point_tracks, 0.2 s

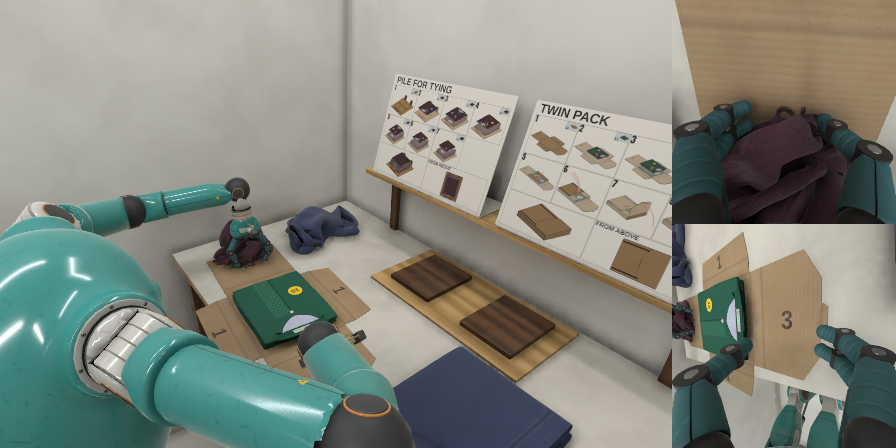R -21 282 907, 1 39 92, 45 82 -35, 69, tips 0 -44 144, 12 43 145, -12 42 146. L -268 111 1376, 9 90 42, -86 28 -43, 72, tips 0 45 145, 12 -44 147, -12 -44 147. Base. Camera 757, -1 -89 -47
0: (322.4, 351.9, 0.796)
1: (315.4, 339.0, 0.923)
2: (334.5, 379.0, 0.891)
3: (0.000, -0.044, 0.144)
4: (0.012, 0.043, 0.145)
5: (-0.012, 0.042, 0.146)
10: (243.3, 223.9, 1.325)
11: (236.1, 263.0, 1.356)
12: (263.5, 253.7, 1.395)
13: (0.000, 0.045, 0.145)
14: (0.012, -0.044, 0.147)
15: (-0.012, -0.044, 0.147)
base: (0.000, 0.000, 0.000)

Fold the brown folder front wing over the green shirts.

0: (320.9, 354.7, 0.796)
1: (316.5, 340.2, 0.923)
2: (333.2, 381.4, 0.890)
5: (-0.012, 0.043, 0.146)
10: (243.4, 224.5, 1.326)
11: (236.1, 263.5, 1.357)
12: (263.6, 254.2, 1.396)
14: (0.012, -0.043, 0.147)
